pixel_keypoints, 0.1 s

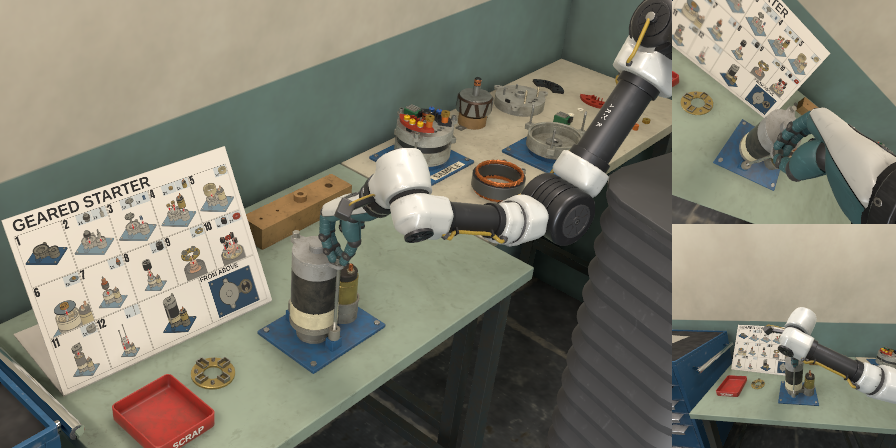R 7 53 1546, -4 83 55, -69 -42 58, 3, tips 16 38 124, 24 56 125, 7 55 125, -10 40 64, -21 39 57. Base. Camera 1107, 5 -83 -56

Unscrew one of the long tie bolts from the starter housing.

R508453501509547504499544498t500511496i499493498m499493498r500500498l500500498 B500500500
